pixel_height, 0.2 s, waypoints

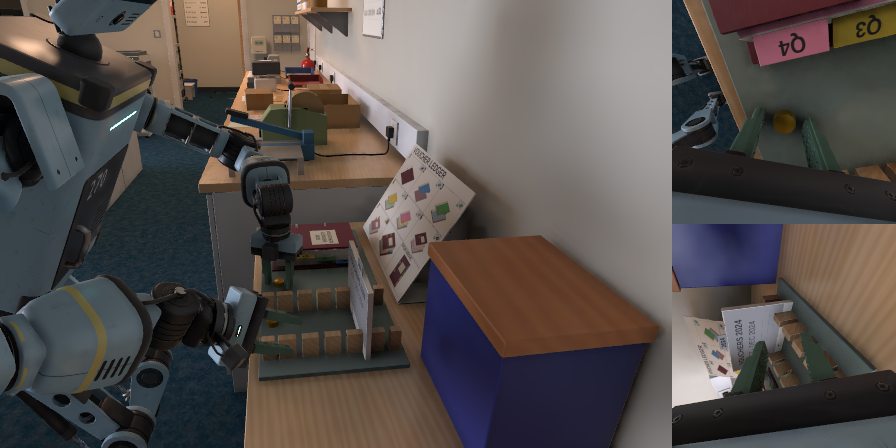R -73 476 608, 76 49 43, -31 85 -43, 40. L -133 569 929, 0 100 0, 95 0 -30, 44. Base. Camera 591, 0 41 91, 100 -1 0

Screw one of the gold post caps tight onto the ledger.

R289334115 L278280023501500499460
